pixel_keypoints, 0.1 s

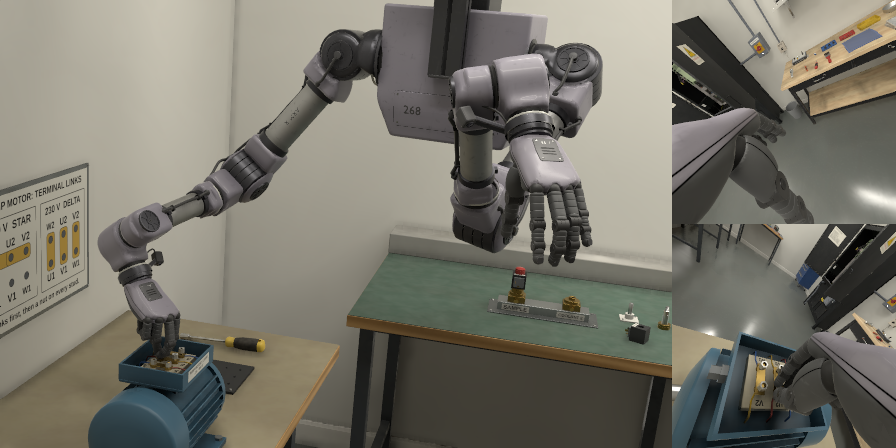R -338 242 1611, -8 96 26, 77 22 -59, 0, tips 15 40 124, 21 55 125, 5 56 125, -11 40 60, -27 38 54. L 249 23 1095, -8 96 26, -24 -27 93, 96, tips 15 12 123, 26 -105 124, 5 -106 125, -16 -106 122, -40 -102 103. Base. Camera 883, 7 -96 -26

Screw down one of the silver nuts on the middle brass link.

R328598500325683501327688500t502518493i499492497m500492496r500500498l500501498 L700391500 B500500500
